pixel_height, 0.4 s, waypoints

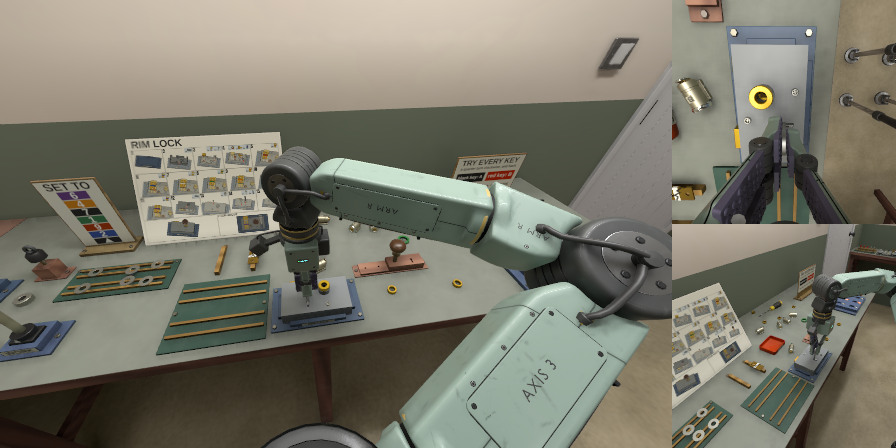R -59 402 308, 0 100 0, 16 0 -99, 3. Base. Camera 490, 0 61 79, 100 0 0

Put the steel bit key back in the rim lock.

R306289078500500500497 B500500500
